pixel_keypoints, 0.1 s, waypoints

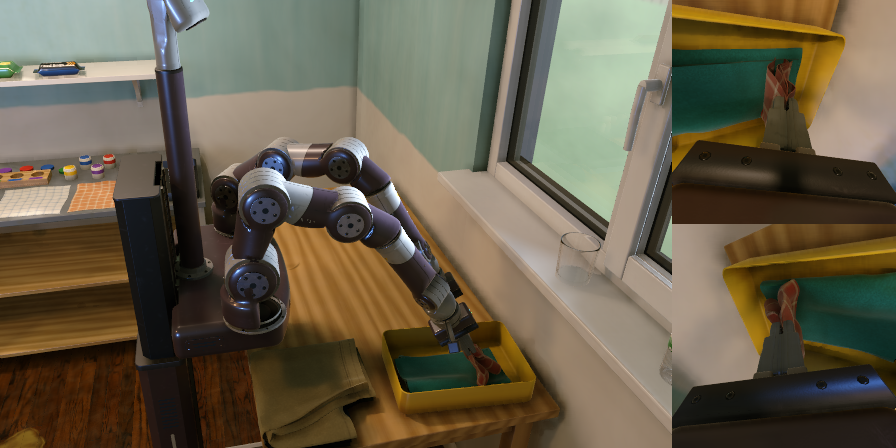R 311 289 1410, 49 65 58, -85 50 15, 2. L 302 240 1496, 52 77 37, 85 -51 -15, 3. Base. Camera 1074, 1 -87 -49

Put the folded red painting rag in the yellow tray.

R604645503625688503618691502 L591596502613646503608651502 B500500500
